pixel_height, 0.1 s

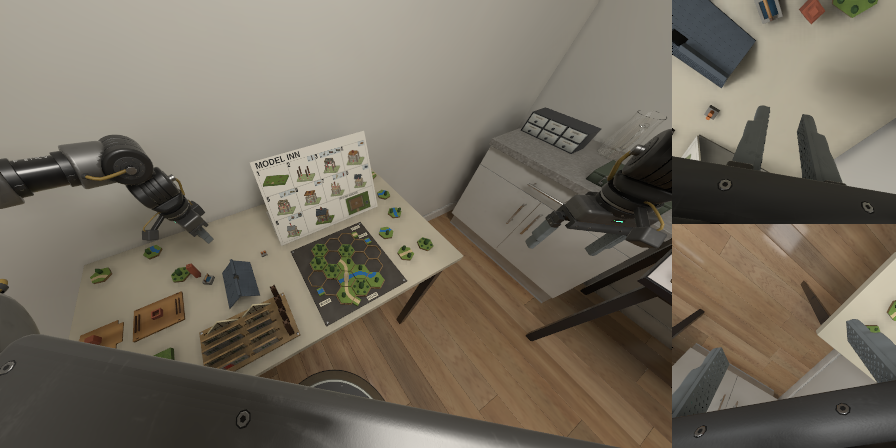R 484 396 272, 0 100 0, -99 0 16, 110. L -397 543 407, 7 99 9, -82 1 58, 27. Base. Head 9 50. Camera 675, 0 77 64, 100 0 0

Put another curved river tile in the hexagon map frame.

R562244279 L185235127502483500500 B500500500 E499500
